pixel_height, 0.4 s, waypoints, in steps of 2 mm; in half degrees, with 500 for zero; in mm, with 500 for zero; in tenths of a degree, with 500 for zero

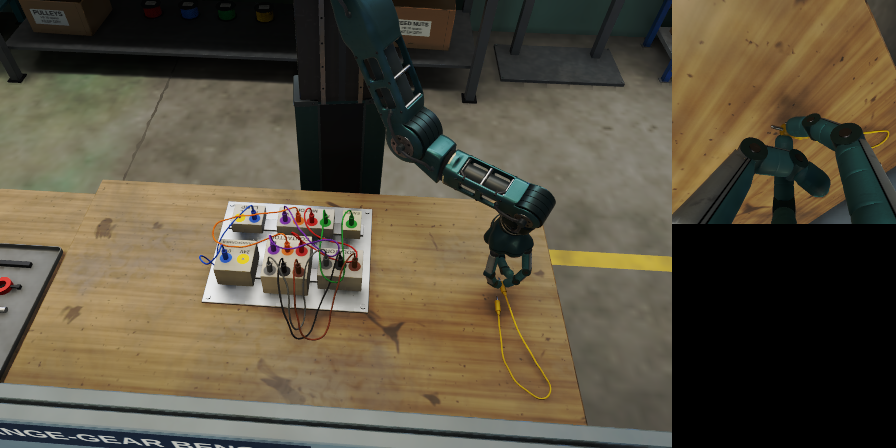R 364 985 648, 3 95 -31, 10 -31 -95, 19, tips 0 29 105, 10 6 150, -11 6 150. Base. Camera 1866, 0 77 63, 100 0 0

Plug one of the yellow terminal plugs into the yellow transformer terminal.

R469295449475457489485t500500500i483490488m519490486
